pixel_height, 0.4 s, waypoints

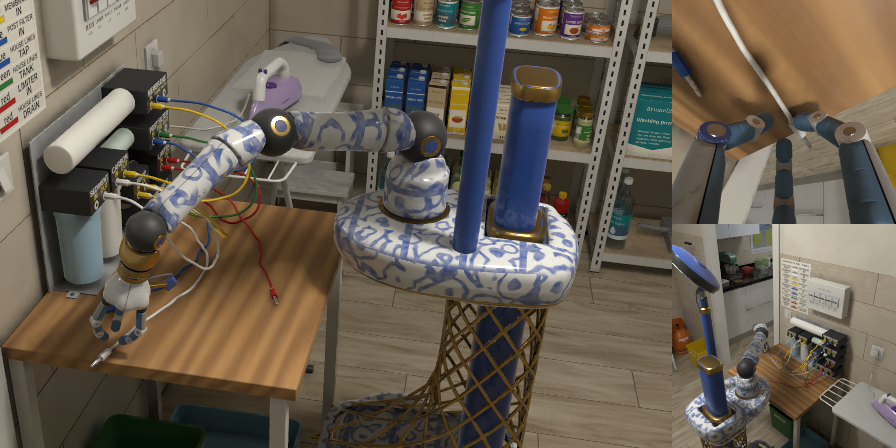R -387 1032 1406, -31 95 6, 10 9 -99, 24, tips 0 -20 147, 17 10 146, -17 10 147. Base. Camera 1075, 2 48 88, 100 -4 0

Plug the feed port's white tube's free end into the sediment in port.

R112338026500500501497t500504499i498499500m502499500 B500500500
